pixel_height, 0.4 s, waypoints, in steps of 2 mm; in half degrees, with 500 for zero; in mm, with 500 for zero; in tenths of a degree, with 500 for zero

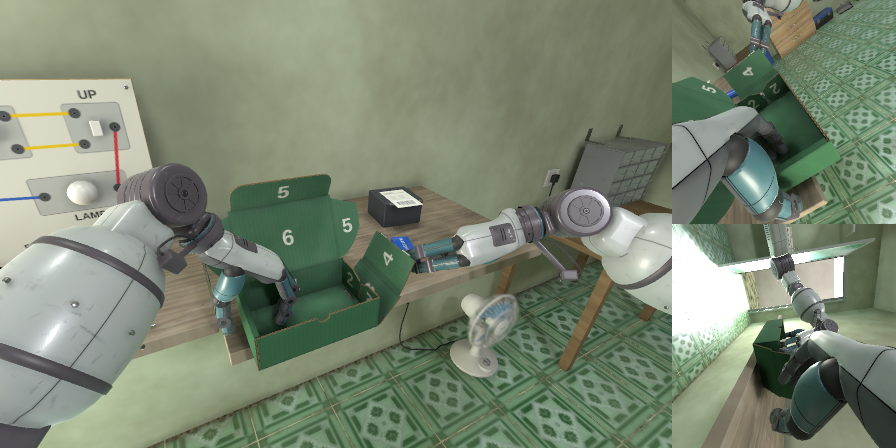R 184 349 529, -60 61 52, -77 -26 -59, 41, tips 22 29 152, 30 89 154, 6 92 154. L -130 403 424, -9 100 -3, -89 -9 -45, 66, tips 22 -15 153, 30 -101 155, 6 -102 154. Base. Camera 1250, 1 46 89, 100 -2 0

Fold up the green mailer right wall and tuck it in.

R404256459467489495516t499491501i500508501m499508501 L255320421499500501503t500500500i501494500m500500500 B500500500
